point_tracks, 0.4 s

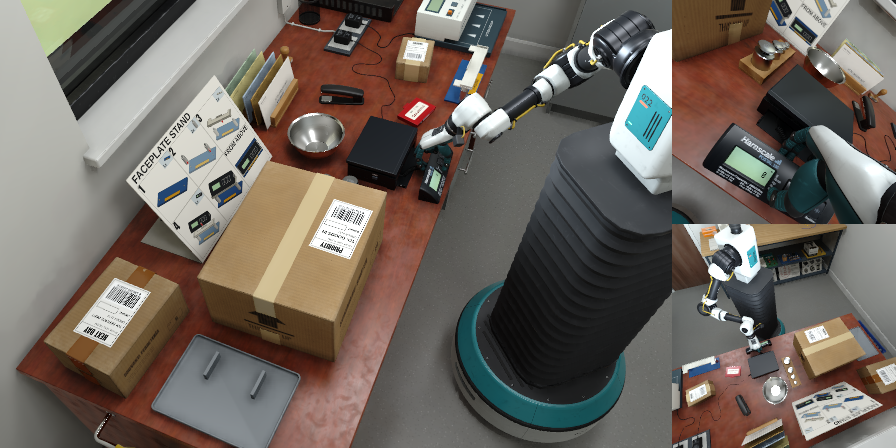R 283 -168 1704, 14 69 71, -94 -13 32, 44, tips 15 17 124, 23 77 125, 6 75 125, -10 40 66, -22 39 60. Base. Camera 1284, -1 -62 -79
0: (431.8, 131.8, 1.618)
1: (443.9, 166.2, 1.693)
2: (422.0, 163.9, 1.714)
3: (0.015, 0.017, 0.124)
4: (0.023, 0.077, 0.125)
5: (0.006, 0.075, 0.125)
6: (-0.010, 0.040, 0.066)
7: (-0.022, 0.039, 0.060)
base: (0.000, 0.000, 0.000)

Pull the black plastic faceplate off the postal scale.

0: (421.7, 134.0, 1.631)
1: (443.7, 165.3, 1.692)
2: (422.4, 166.9, 1.723)
5: (0.007, 0.075, 0.124)
7: (-0.021, 0.039, 0.060)
